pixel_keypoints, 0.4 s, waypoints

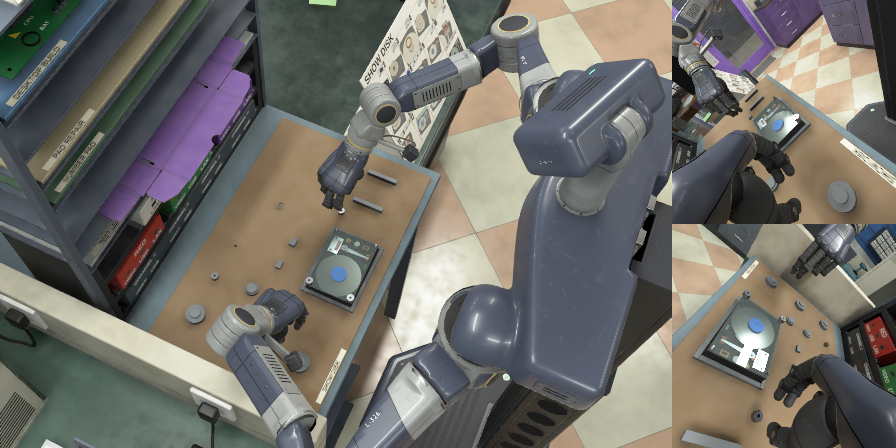R 14 -58 1632, -7 40 91, -60 71 -36, 24, tips 15 27 124, 24 66 125, 6 67 125, -9 40 66, -22 39 60. L -93 202 1457, -2 49 87, -58 70 -41, 24, tips 15 -27 124, 24 -66 125, 7 -66 125, -10 -40 66, -21 -39 60. Base. Camera 2359, 3 -48 -88

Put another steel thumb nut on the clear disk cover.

R506433534510467529500486529t500500500i500500500m500500500r500500500l500501499 L449620500t500501500i500500500m500499500r500500499l500500500 B500500500
